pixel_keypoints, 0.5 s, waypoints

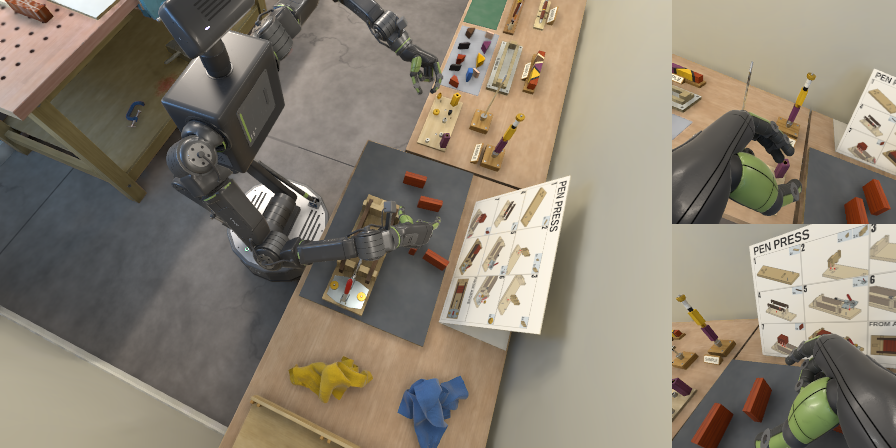R 235 -26 971, 26 -49 83, 95 29 -13, 60, tips 15 -4 124, 15 98 125, 6 44 74, -10 40 66, -21 39 60. L 281 -417 1071, 12 97 21, -99 13 -4, 27, tips 15 -26 124, 24 -68 125, 7 -68 125, -10 -40 66, -21 -39 59. Base. Camera 1030, -2 -40 -92

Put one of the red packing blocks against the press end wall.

R593508563578475559608486560t500500500i500500500m500500500r500500500l500500500 L586236500581300500598297500t501500500r500500499l500500500 B500500500
